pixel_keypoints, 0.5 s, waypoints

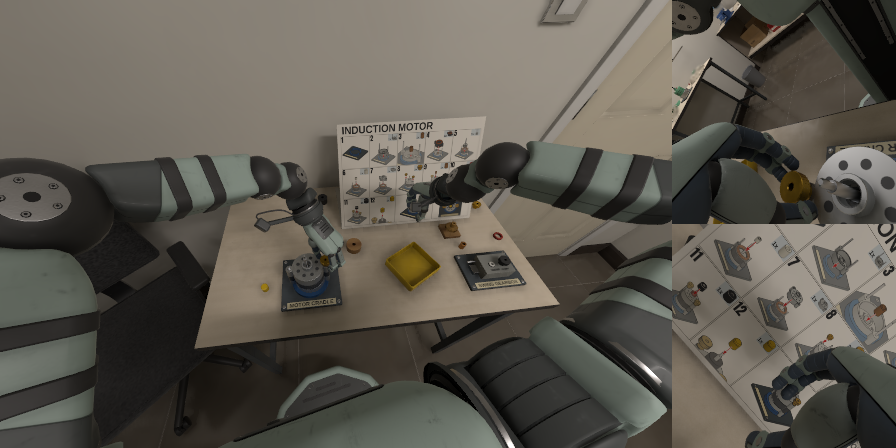R 215 -37 607, 0 63 78, -14 -77 62, 40, tips 13 13 105, 20 66 106, 6 66 105, -8 34 55. L -24 85 518, 0 63 77, -78 -49 40, 27, tips 12 -19 104, 20 -59 105, 5 -58 105, -8 -36 47. Base. Head -16 51. Camera 561, 0 -63 -78

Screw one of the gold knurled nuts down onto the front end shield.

R592426499582489504575469495t500500500i500500500m500500500r500500500 L487505499478559468500548531t500499500i500500500m500498500r500502508 B500500500
